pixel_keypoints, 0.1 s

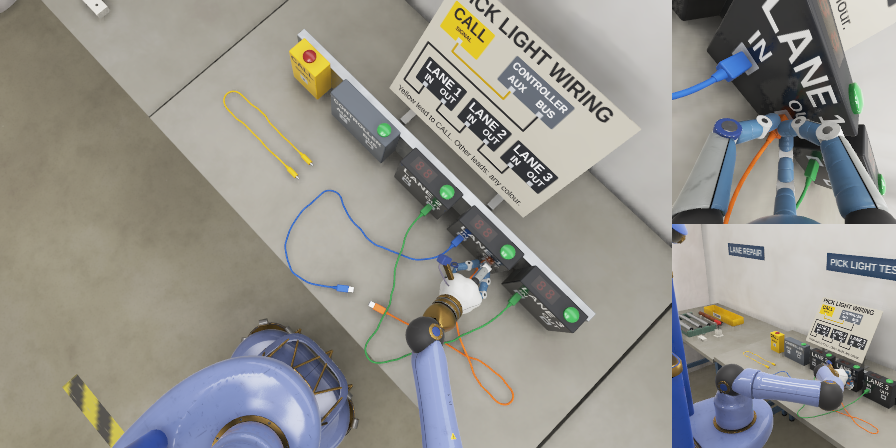R 328 97 1079, 63 -48 62, 78 38 -50, 3, tips 0 -13 144, 0 0 138, -12 10 145. Base. Camera 1143, -1 -17 -98

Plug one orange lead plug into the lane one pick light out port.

R619609500640561499647566502t500499500i501500500m500501500 B500500500
